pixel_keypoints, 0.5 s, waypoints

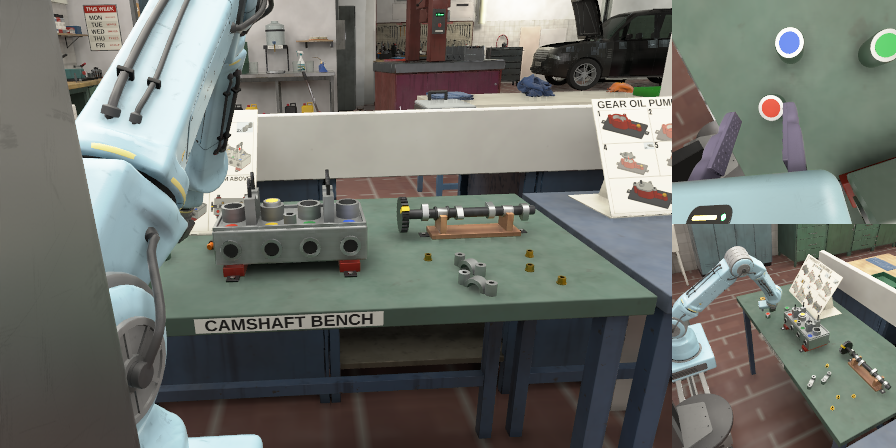R -325 48 854, -54 74 40, 22 -34 92, 46. Base. Camera 395, -2 -94 -34

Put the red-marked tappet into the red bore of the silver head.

R341488513303576513323553512 B500500500
